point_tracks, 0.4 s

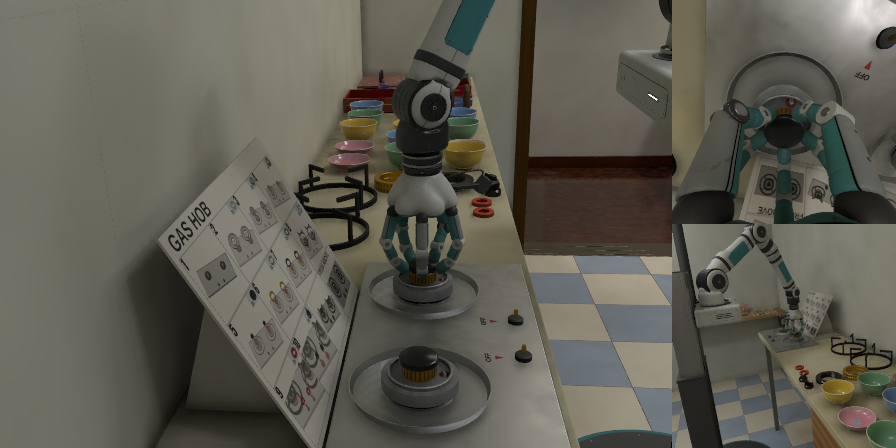R 136 60 1109, 5 93 35, -68 29 -67, 42, tips 0 -29 146, 28 -9 147, 17 23 147, -17 24 146, -27 -9 146. Base. Camera 521, -4 -93 -35
0: (421.0, 188.3, 1.066)
1: (432.9, 254.7, 1.129)
2: (409.4, 267.4, 1.088)
3: (0.000, -0.029, 0.146)
4: (0.028, -0.009, 0.147)
5: (0.017, 0.023, 0.147)
6: (-0.017, 0.024, 0.146)
7: (-0.027, -0.009, 0.146)
base: (0.000, 0.000, 0.000)

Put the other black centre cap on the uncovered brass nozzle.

0: (421.4, 190.5, 1.067)
1: (430.6, 258.1, 1.125)
2: (412.7, 267.9, 1.093)
3: (0.000, -0.017, 0.142)
4: (0.012, -0.004, 0.140)
5: (0.008, 0.009, 0.139)
6: (-0.008, 0.011, 0.139)
7: (-0.012, -0.005, 0.139)
